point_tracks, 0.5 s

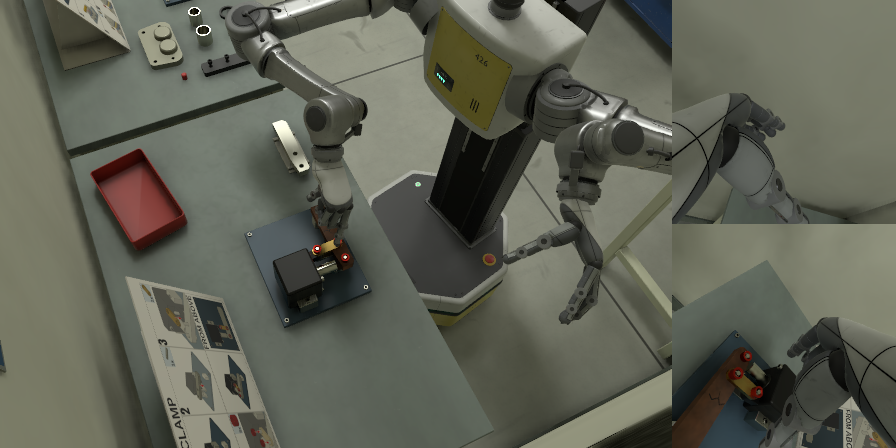R -22 -12 1280, -32 57 75, 43 80 -43, 73, tips 9 -10 133, 16 112 134, 7 47 81, -11 43 74. L 316 96 918, -72 69 11, -66 -72 21, 104, tips 9 10 133, 25 -112 135, 6 -113 135, -11 -113 131. Base. Camera 1282, 3 -48 -87
0: (343.0, 182.8, 1.190)
1: (315.8, 200.6, 1.300)
2: (333.9, 234.8, 1.260)
3: (0.009, -0.010, 0.133)
4: (0.016, 0.112, 0.134)
5: (0.007, 0.047, 0.081)
6: (-0.011, 0.043, 0.074)
10: (597.3, 232.1, 0.904)
11: (509.4, 255.7, 0.931)
12: (567.4, 315.0, 0.905)
13: (0.009, 0.010, 0.133)
14: (0.025, -0.112, 0.135)
15: (0.006, -0.113, 0.135)
16: (-0.011, -0.113, 0.131)
base: (0.000, 0.000, 0.000)

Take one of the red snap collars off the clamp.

0: (346.2, 187.4, 1.201)
1: (321.0, 208.4, 1.307)
2: (334.9, 234.6, 1.276)
3: (0.011, 0.005, 0.134)
4: (0.016, 0.096, 0.135)
5: (0.006, 0.047, 0.081)
6: (-0.010, 0.043, 0.072)
10: (597.2, 232.2, 0.904)
11: (509.4, 255.8, 0.931)
12: (567.4, 315.1, 0.905)
